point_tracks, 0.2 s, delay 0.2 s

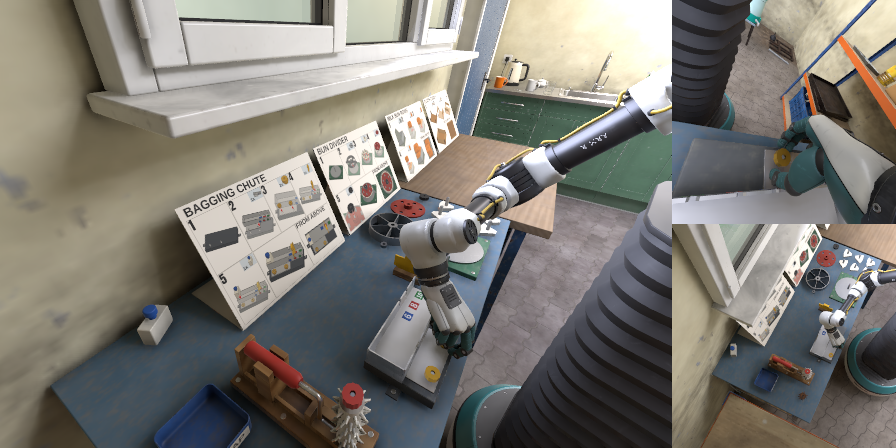R 228 238 632, -4 83 55, 52 49 -70, 34, tips 16 23 124, 23 72 125, 6 72 125, -10 41 65, -22 39 59. Base. Camera 586, 4 -83 -55
0: (459.9, 297.5, 0.565)
1: (434.7, 328.0, 0.650)
2: (454.7, 347.6, 0.613)
3: (0.016, 0.023, 0.124)
4: (0.023, 0.072, 0.125)
5: (0.006, 0.072, 0.125)
6: (-0.010, 0.041, 0.065)
7: (-0.022, 0.039, 0.059)
base: (0.000, 0.000, 0.000)

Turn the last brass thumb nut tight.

0: (458.9, 296.8, 0.563)
1: (431.4, 330.2, 0.643)
2: (457.2, 345.1, 0.615)
3: (0.014, 0.021, 0.124)
5: (0.006, 0.072, 0.126)
6: (-0.010, 0.040, 0.066)
7: (-0.021, 0.039, 0.059)
